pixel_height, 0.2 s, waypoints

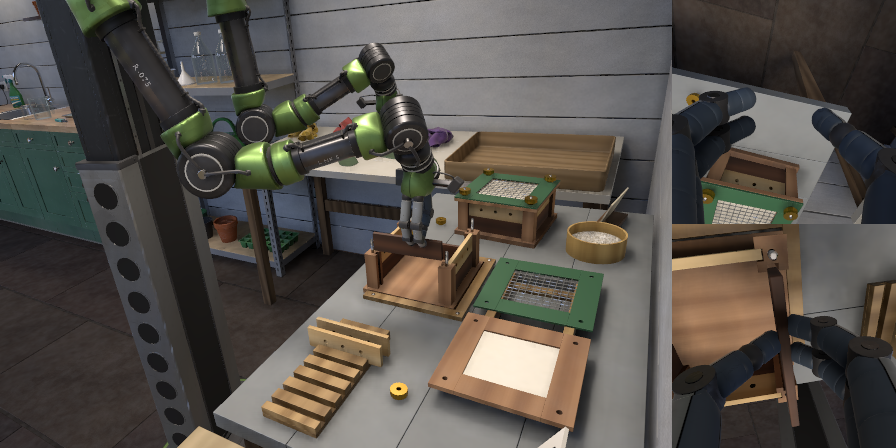R 117 423 854, -6 99 -10, -52 -12 -85, 1, tips 0 -9 144, 12 9 146, -12 9 146. L 114 361 1343, 0 100 0, 38 0 92, 41, tips 0 30 145, 12 -29 146, -12 -29 146. Base. Camera 565, -4 40 91, 99 10 0

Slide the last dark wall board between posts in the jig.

R419240135499502501499t500527483i500475487m500476487 L389141204501501500500t500500500i500500500m500500500 B500500500
